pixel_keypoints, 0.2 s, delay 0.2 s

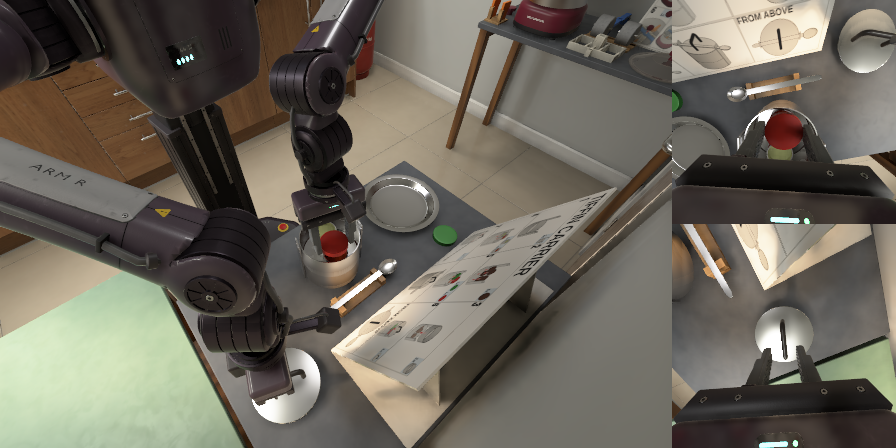R -88 222 493, 3 62 79, 32 74 -59, 34. L -4 31 595, 8 70 71, -92 32 -21, 53. Camera 612, -3 -62 -78

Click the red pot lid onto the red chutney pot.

R424678500 L492450505482533506513517502
